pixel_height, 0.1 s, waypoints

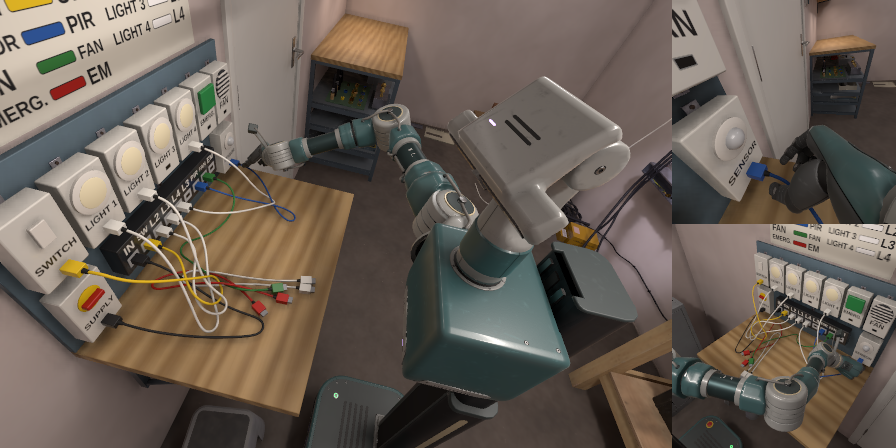R -203 655 906, -69 71 14, 21 0 98, 16, tips 15 25 125, 15 68 126, 7 44 74, -10 40 64, -22 40 58. Base. Camera 738, 11 71 70, 99 -15 0

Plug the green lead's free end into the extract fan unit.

R267158119499512499504t500497500i500502500m500500501r500500502l500499502 B500500500
